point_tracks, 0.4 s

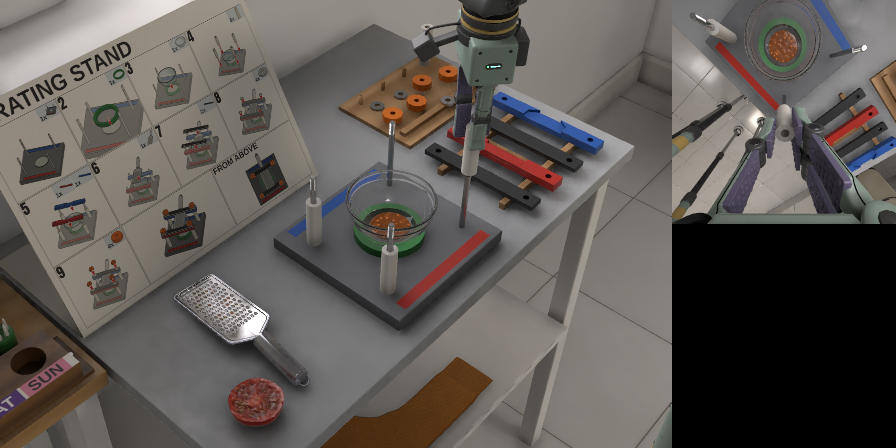R 171 -116 1143, 0 73 68, -10 -68 73, 17. Base. Camera 882, 0 -73 -68
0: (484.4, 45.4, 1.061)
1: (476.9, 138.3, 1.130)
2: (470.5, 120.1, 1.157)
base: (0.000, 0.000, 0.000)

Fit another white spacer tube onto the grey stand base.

0: (484.1, 51.7, 1.068)
1: (475.2, 139.4, 1.142)
2: (471.8, 129.6, 1.157)
